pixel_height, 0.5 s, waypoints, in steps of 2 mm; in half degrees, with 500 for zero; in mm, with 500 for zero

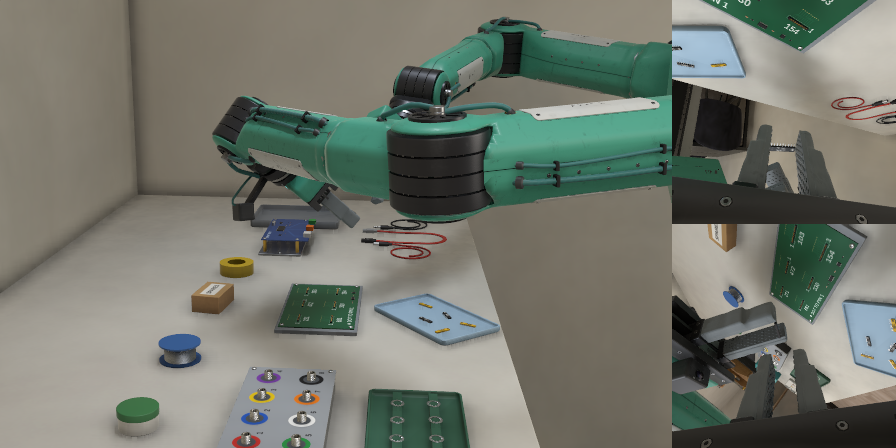R 57 265 1226, -39 65 -65, 72 66 22, 18. L 17 299 1209, 65 65 40, -43 -12 89, 22. Camera 1231, 0 25 97, 100 -1 0

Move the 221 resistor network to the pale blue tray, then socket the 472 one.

R358205472500497499492 L344214466500500500498
